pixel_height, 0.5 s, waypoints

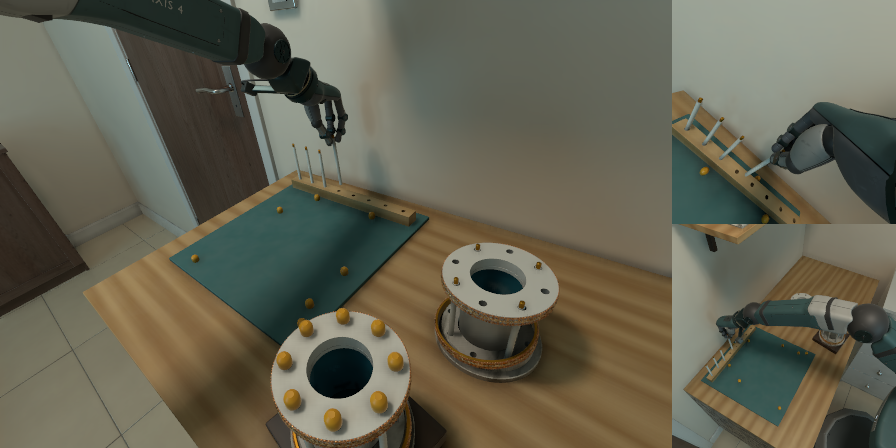R -42 255 694, 9 99 11, 60 -14 79, 0, tips 15 38 124, 21 52 126, 4 53 125. Base. Camera 425, -7 57 82, 99 13 0

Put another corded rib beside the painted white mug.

R372132227500527501500t500502499i500500500m500499499 B500500500
